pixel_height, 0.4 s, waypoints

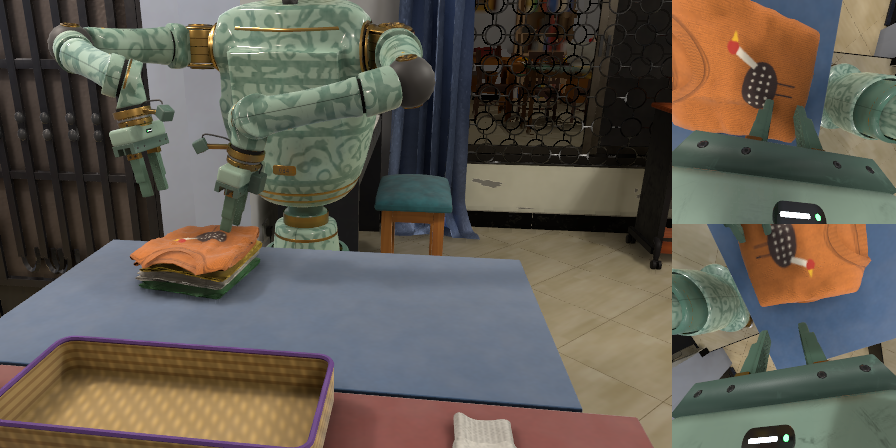R -351 292 1079, 20 98 -6, -29 0 -96, 40. L -202 353 1051, -26 96 8, 28 -1 96, 30. Base. Camera 437, 0 32 95, 100 0 0

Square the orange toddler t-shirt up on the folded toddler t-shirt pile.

R154186145 L230232062500500500497 B500500500
